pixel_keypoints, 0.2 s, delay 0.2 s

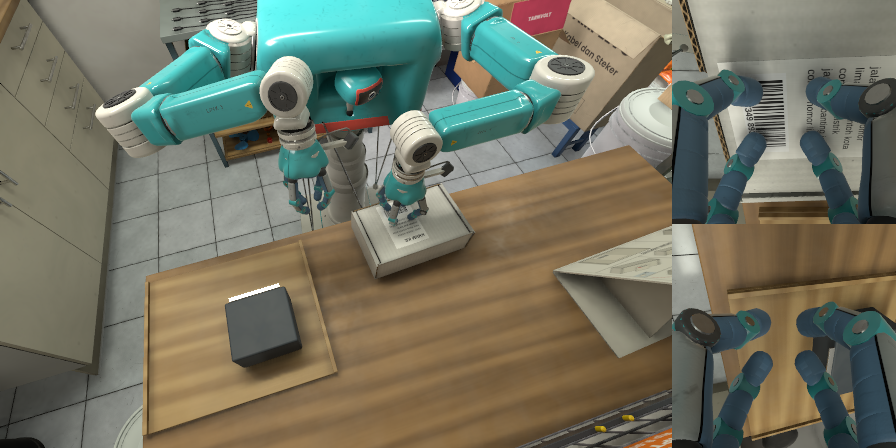R -46 -42 616, 11 73 67, -49 63 -60, 26, tips 0 -20 123, 19 0 123, 0 19 123, -20 0 123. L 140 -29 724, 4 53 85, 88 38 -28, 39, tips 0 26 123, 26 0 123, 0 -26 123, -24 0 123. Base. Camera 1488, -4 -53 -85

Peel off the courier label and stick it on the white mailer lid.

R463381500489442529459492469t500466500i534500500m500534500r466500500 L572415471592488460536454491t500534500i542500498m500456498r460500499 B500500500
